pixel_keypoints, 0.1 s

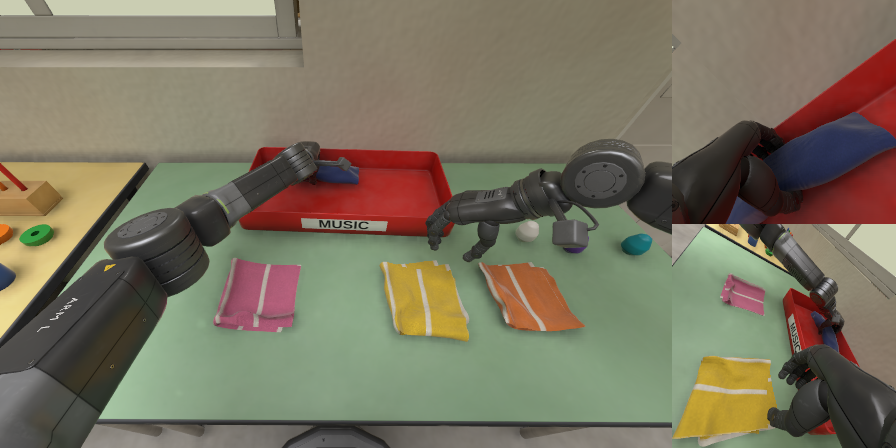R 208 44 488, -4 70 71, -86 -39 33, 41, tips 15 19 125, 21 75 126, 4 75 125, -13 76 122, -28 78 110. L -63 -156 794, 2 35 94, -3 94 -35, 50, tips 15 -12 124, 21 -77 126, 4 -77 126, -13 -77 122, -28 -79 109. Base. Head 0 40. Camera 512, 0 -68 -74

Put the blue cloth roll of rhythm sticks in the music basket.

R643458499633547498596524501t500500500i500500500m500500500l500500500 L474381503477441495478400508t499519499i500492500m500493500r500492500l500493500 B500500500
